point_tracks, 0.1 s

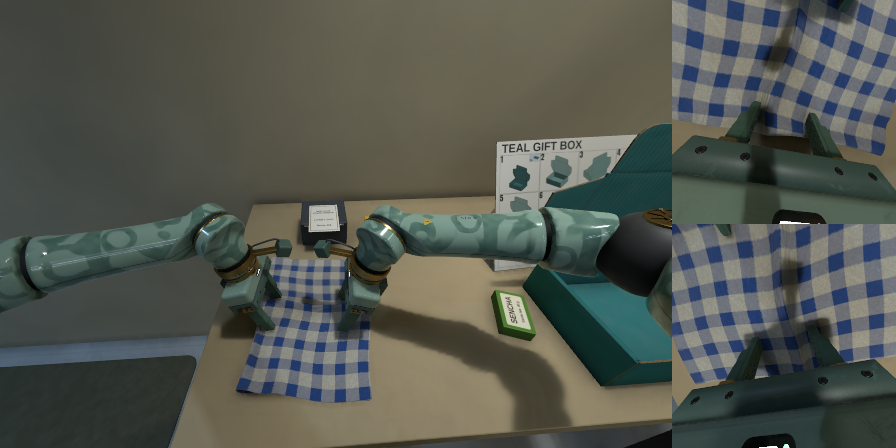R 16 173 523, -30 75 59, 1 -62 79, 63. L -130 172 524, 29 76 58, -1 61 -79, 63. Base. Head 0 38. Camera 473, 0 -79 -61
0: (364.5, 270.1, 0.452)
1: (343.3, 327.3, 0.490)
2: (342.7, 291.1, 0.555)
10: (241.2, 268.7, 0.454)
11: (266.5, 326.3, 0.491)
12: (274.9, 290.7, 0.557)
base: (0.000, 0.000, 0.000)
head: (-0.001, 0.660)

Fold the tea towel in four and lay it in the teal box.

0: (364.7, 272.9, 0.456)
1: (343.5, 326.8, 0.498)
2: (343.3, 295.1, 0.556)
10: (242.7, 270.8, 0.459)
11: (267.6, 325.8, 0.499)
12: (274.9, 294.7, 0.557)
